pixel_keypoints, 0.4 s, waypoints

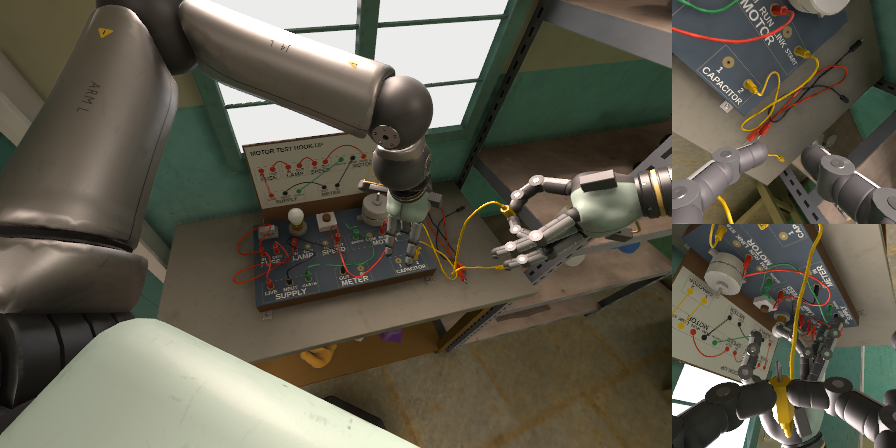R 290 -13 444, -63 15 76, -29 87 -41, 6, tips 0 -14 129, 23 78 145, 0 10 131, -23 77 145. L 170 -21 567, 35 27 90, 38 -92 13, 22, tips 0 21 145, 23 -98 133, 0 -19 146, -23 -103 129. Base. Head 22 50. Camera 684, 0 -64 -77

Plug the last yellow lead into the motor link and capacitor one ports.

R705491723629507641630522647t500508495i500500500m500486491r500500500 L577475471590486470576512484t500500500i500495495m500500500r500501501 B500500500
